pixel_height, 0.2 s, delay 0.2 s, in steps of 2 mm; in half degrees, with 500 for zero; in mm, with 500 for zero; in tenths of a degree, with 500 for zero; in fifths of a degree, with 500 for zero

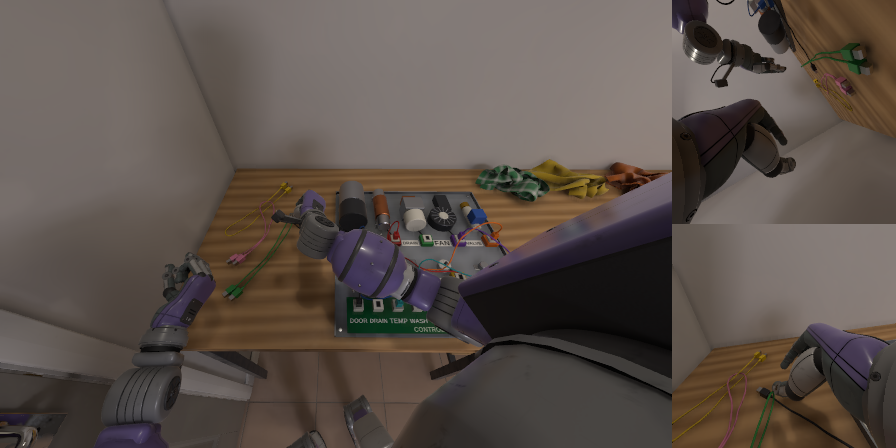R -115 464 445, -56 72 42, 39 -22 89, 12, tips 15 28 124, 15 67 126, 7 44 74, -10 40 66. L -322 409 237, -65 -4 76, -76 5 -65, 12, tips 15 -27 124, 15 -66 125, 6 -43 74, -10 -40 66. Base. Head -28 50. Camera 1409, 0 76 64, 100 0 0

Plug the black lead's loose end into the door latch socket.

R291210455479524513501t500500500i500500500m500500499r500500500 L180263500t500500500i500500501m500500500r500500500 B500500500
